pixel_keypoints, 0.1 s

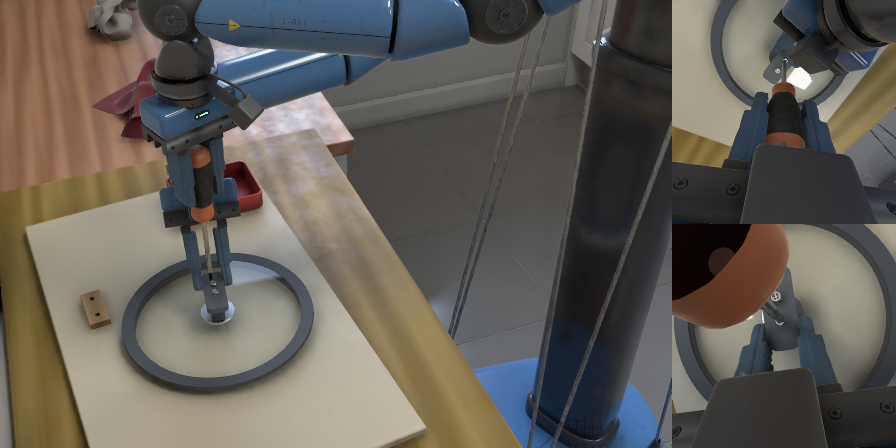R -159 69 1103, 15 99 6, -97 16 -18, 26. L -158 -43 994, 1 78 62, 75 -41 51, 29. Base. Camera 801, -1 -78 -62

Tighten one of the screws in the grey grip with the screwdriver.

R361442500384577498368582502 L353307501373429502356457498
